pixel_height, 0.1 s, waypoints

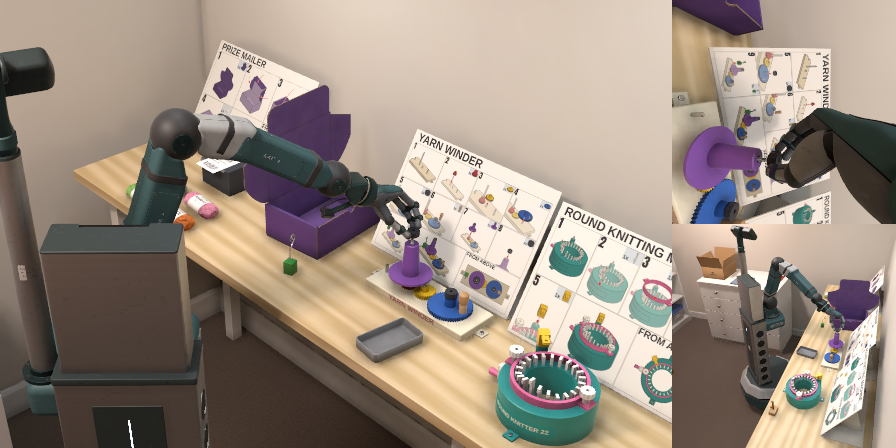R 167 1144 1856, 61 76 -23, 48 -12 87, 19, tips 17 28 125, 21 63 125, 4 61 125. Base. Camera 1313, 0 52 85, 100 0 0

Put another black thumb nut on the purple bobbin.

R409229165499499500485t500509498i500495499m500494498 B499500500
